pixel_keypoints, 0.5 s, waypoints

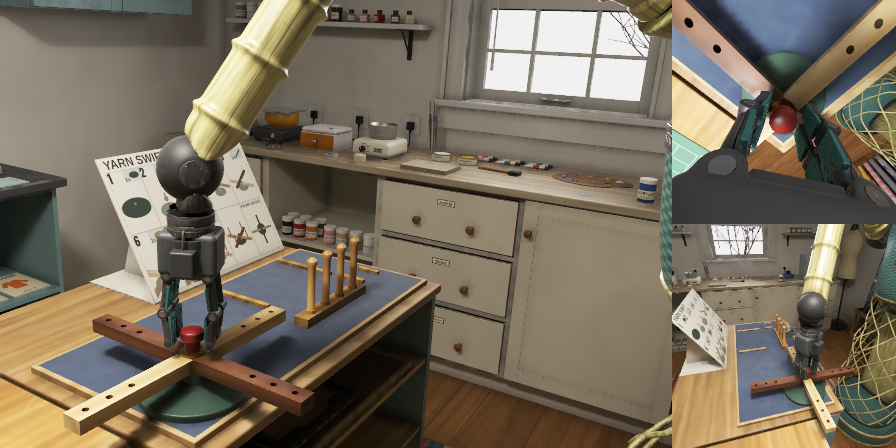R -201 148 927, -4 96 28, 100 6 -6, 43. Base. Camera 525, 4 -96 -28

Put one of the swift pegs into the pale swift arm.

R368471506351593500386593511 B500500500
